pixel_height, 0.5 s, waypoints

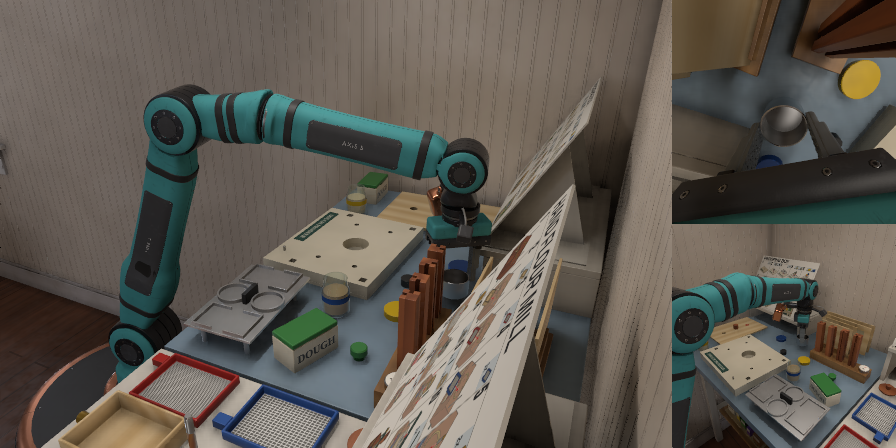R 217 553 905, 0 100 0, -99 0 -13, 56. Base. Camera 616, -1 44 90, 100 2 0

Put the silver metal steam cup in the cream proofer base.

R444246114500520500490
